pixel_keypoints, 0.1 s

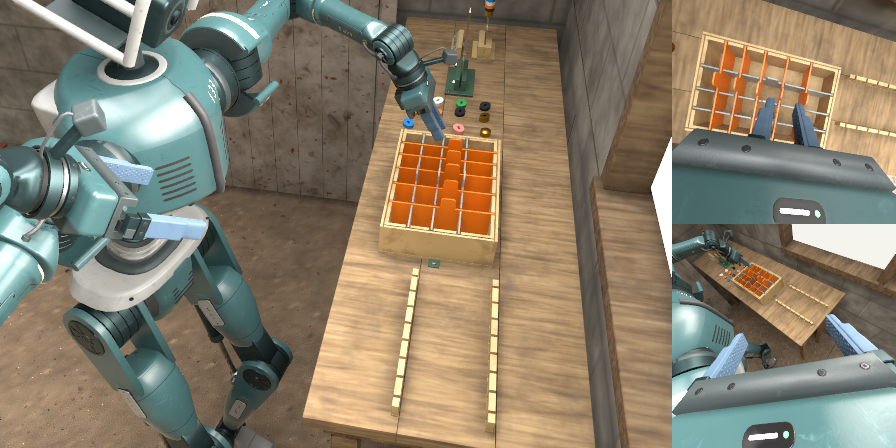R -189 -26 755, 64 9 76, 62 52 -58, 110. L 211 -195 1405, 49 70 51, -19 66 -72, 26. Base. Camera 1031, 0 -74 -67

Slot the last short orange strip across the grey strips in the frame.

R228442500 L575285499599365499601346499 B500500500
